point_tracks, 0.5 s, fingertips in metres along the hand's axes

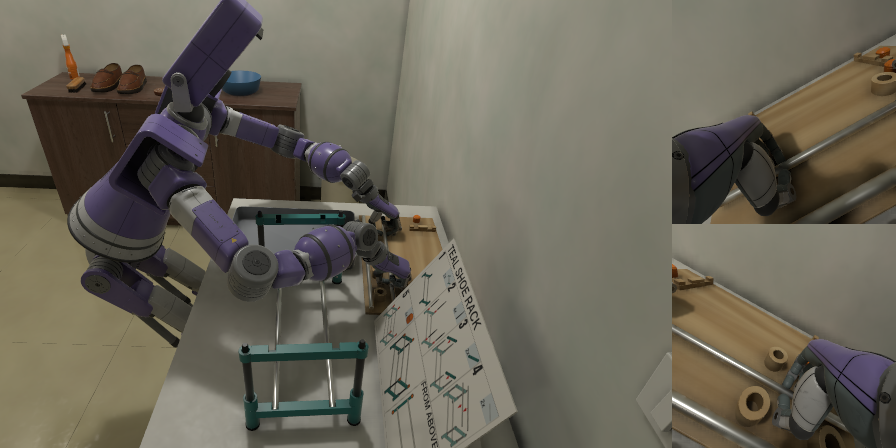R 152 169 1247, -5 75 66, 100 4 2, 2, tips 17 33 107, 18 58 108, 7 43 74, -10 40 66. L 154 40 1440, -5 90 43, -100 -4 -2, 2, tips 18 -34 106, 18 -58 108, 7 -43 74, -10 -40 66. Base. Camera 830, 4 -83 -56
0: (396.5, 253.8, 1.167)
1: (386.5, 284.3, 1.246)
2: (394.6, 284.6, 1.247)
3 thumb: (0.017, 0.033, 0.107)
4 index: (0.018, 0.058, 0.108)
5 middle: (0.007, 0.043, 0.074)
6 ring: (-0.010, 0.040, 0.066)
10: (387.1, 200.6, 1.388)
11: (380.1, 235.4, 1.440)
12: (386.9, 235.7, 1.441)
13 thumb: (0.018, -0.034, 0.106)
14 index: (0.018, -0.058, 0.108)
15 middle: (0.007, -0.043, 0.074)
16 ring: (-0.010, -0.040, 0.066)
base: (0.000, 0.000, 0.000)

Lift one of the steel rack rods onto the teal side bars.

0: (398.8, 239.7, 1.141)
1: (389.4, 271.6, 1.222)
2: (396.8, 271.7, 1.222)
3 thumb: (0.018, 0.038, 0.104)
4 index: (0.019, 0.053, 0.106)
5 middle: (0.007, 0.043, 0.069)
6 ring: (-0.010, 0.040, 0.061)
10: (387.5, 187.4, 1.362)
11: (381.2, 223.3, 1.414)
12: (387.6, 223.5, 1.415)
13 thumb: (0.018, -0.038, 0.104)
14 index: (0.019, -0.053, 0.105)
15 middle: (0.007, -0.043, 0.069)
16 ring: (-0.010, -0.040, 0.060)
